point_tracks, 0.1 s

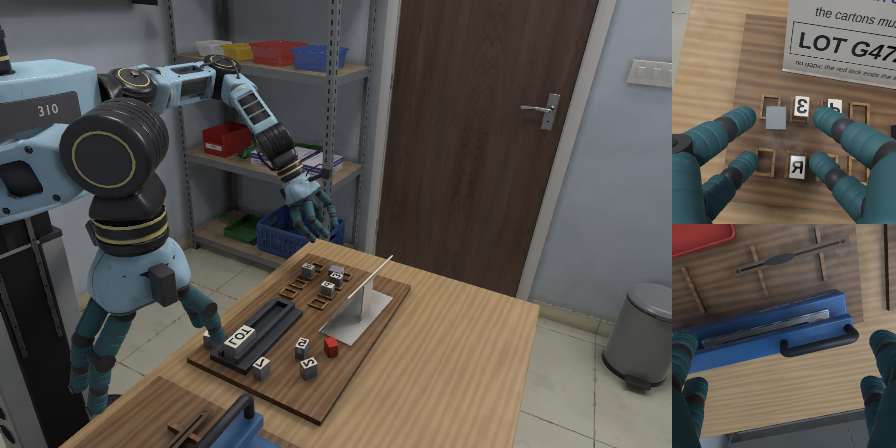R -187 133 470, -6 89 46, 66 -31 68, 112, tips 19 -66 131, 19 66 131, -19 66 131, -19 -66 131. L -30 12 1038, 47 86 20, -38 40 -83, 37, tips 19 27 131, 19 -27 131, -19 -27 131, -19 27 131. Base. Camera 623, 5 -89 -46
0: (135.6, 252.5, 0.415)
1: (85.9, 389.0, 0.425)
2: (207.3, 323.8, 0.515)
3: (0.019, -0.066, 0.131)
4: (0.019, 0.066, 0.131)
5: (-0.019, 0.066, 0.131)
6: (-0.019, -0.066, 0.131)
10: (296.1, 181.4, 1.014)
11: (316.4, 233.5, 1.014)
12: (326.8, 223.0, 1.062)
13: (0.019, 0.027, 0.131)
14: (0.019, -0.027, 0.131)
15: (-0.019, -0.027, 0.131)
16: (-0.019, 0.027, 0.131)
base: (0.000, 0.000, 0.000)

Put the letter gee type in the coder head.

0: (135.6, 252.4, 0.415)
1: (85.8, 388.9, 0.425)
2: (207.2, 323.7, 0.515)
10: (301.4, 197.6, 1.033)
11: (324.1, 247.7, 1.029)
12: (333.9, 236.6, 1.077)
16: (-0.019, 0.028, 0.131)
